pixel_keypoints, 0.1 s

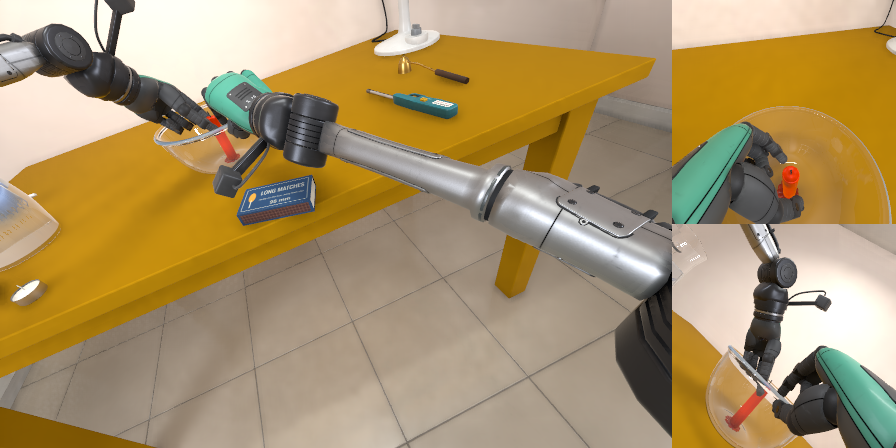R -176 -162 457, -36 2 93, -65 -72 -23, 0, tips 15 41 123, 15 61 125, 7 44 65, -10 42 57, -21 41 52. L -242 -193 539, 73 43 54, 34 45 -82, 27, tips 15 -18 125, 16 -76 125, 6 -44 73, -10 -42 63, -21 -39 58. Camera 993, -24 -71 -66

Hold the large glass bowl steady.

R393302499t500501500i501496500m500500500r500500500l501500500 L307283492375351499375347490t500500500i500500500m500500501r500500501l500500501
